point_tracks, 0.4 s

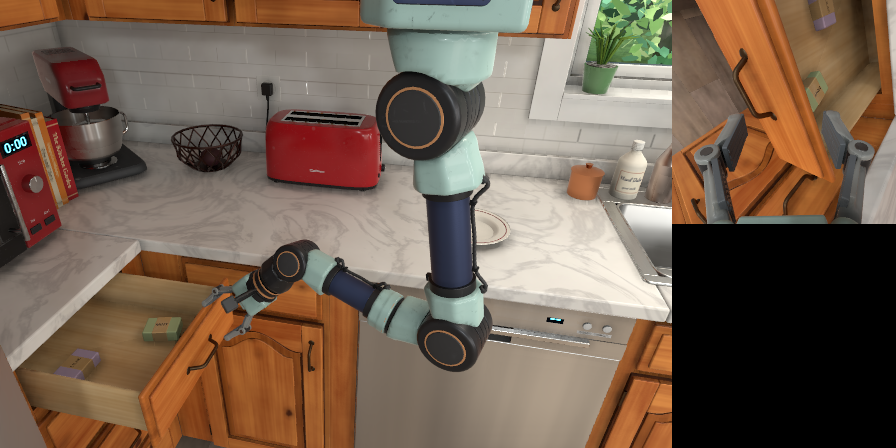R -239 193 993, -72 54 43, -57 -82 7, 70. Camera 800, 1 -87 -50
0: (257.0, 288.8, 0.942)
1: (231.0, 335.3, 0.990)
2: (206.7, 298.9, 0.996)

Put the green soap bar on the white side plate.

0: (227.4, 262.6, 0.956)
1: (207.4, 316.3, 0.991)
2: (187.8, 281.5, 1.024)
